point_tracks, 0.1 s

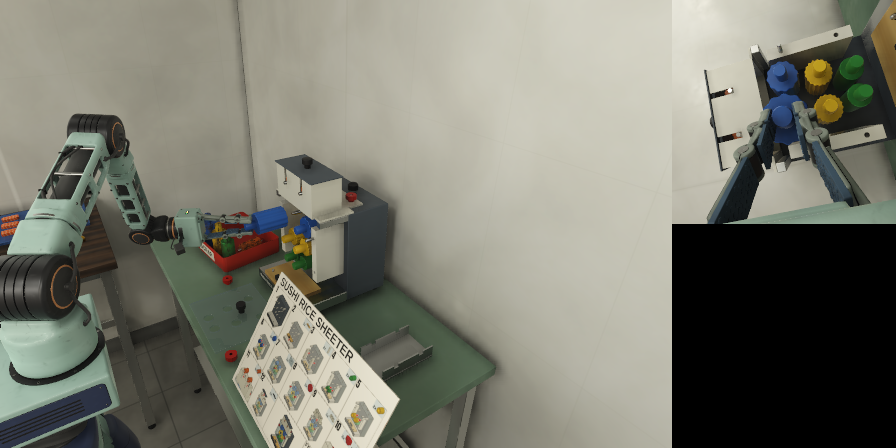R -256 5 1231, 100 -3 4, 1 88 48, 23. Base. Camera 841, 0 -88 -48
0: (200.8, 226.3, 1.226)
1: (243.1, 218.2, 1.220)
2: (244.8, 231.5, 1.241)
base: (0.000, 0.000, 0.000)

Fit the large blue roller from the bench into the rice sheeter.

0: (207.5, 224.4, 1.234)
1: (249.9, 219.7, 1.234)
2: (250.7, 225.9, 1.244)
